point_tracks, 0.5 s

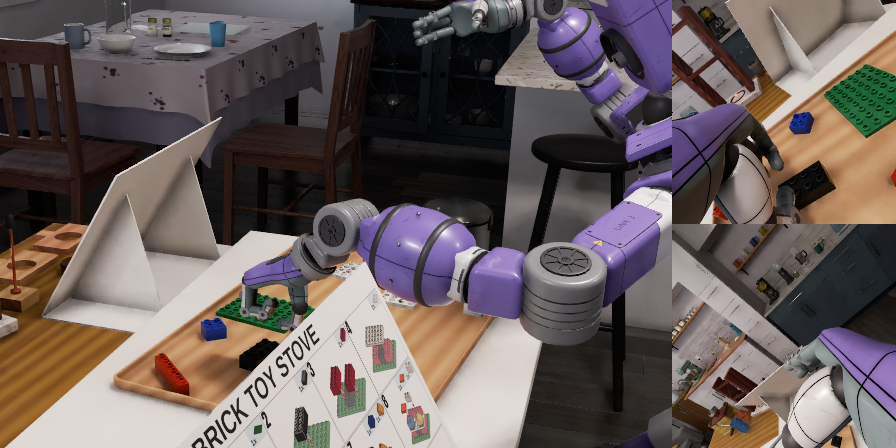R 200 -356 1817, -54 45 -71, -82 -9 56, 96, tips 15 -12 123, 21 106 124, 4 106 125, -13 107 122. L -92 148 1425, -12 91 38, 87 29 -41, 9, tips 17 -30 106, 18 -64 107, 6 -43 74, -10 -40 66. Base. Camera 680, 3 -94 -33
0: (474.7, 5.8, 1.903)
1: (474.5, 25.3, 1.785)
2: (417.7, 26.2, 1.850)
3: (0.015, -0.012, 0.123)
4: (0.021, 0.106, 0.124)
5: (0.004, 0.106, 0.125)
6: (-0.013, 0.107, 0.122)
10: (278.5, 250.7, 1.378)
11: (278.7, 330.7, 1.419)
12: (261.4, 324.0, 1.431)
13: (0.017, -0.030, 0.106)
14: (0.018, -0.064, 0.107)
15: (0.006, -0.043, 0.074)
16: (-0.010, -0.040, 0.066)
base: (0.000, 0.000, 0.000)

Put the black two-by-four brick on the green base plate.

0: (474.8, 6.0, 1.903)
1: (474.7, 25.4, 1.785)
2: (417.8, 26.4, 1.850)
10: (261.1, 260.7, 1.398)
11: (269.5, 341.1, 1.432)
12: (250.9, 335.7, 1.446)
13: (0.017, -0.028, 0.106)
14: (0.017, -0.066, 0.107)
15: (0.006, -0.043, 0.075)
16: (-0.010, -0.040, 0.067)
